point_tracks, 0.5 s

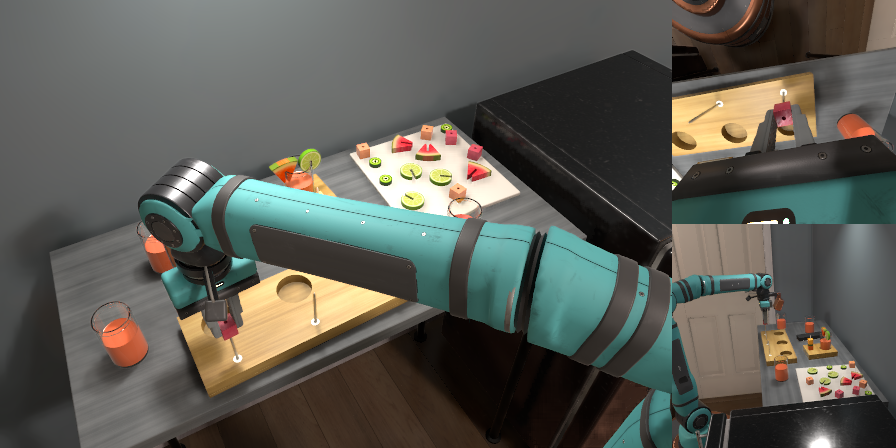R -155 139 767, 5 72 70, -85 39 -34, 22. Base. Camera 1625, -5 -71 -70
0: (206.6, 265.3, 0.684)
1: (238.3, 315.0, 0.775)
2: (210.9, 328.5, 0.760)
base: (0.000, 0.000, 0.000)

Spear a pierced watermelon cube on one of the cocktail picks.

0: (217.5, 296.9, 0.724)
1: (245.9, 341.0, 0.815)
2: (221.3, 353.7, 0.801)
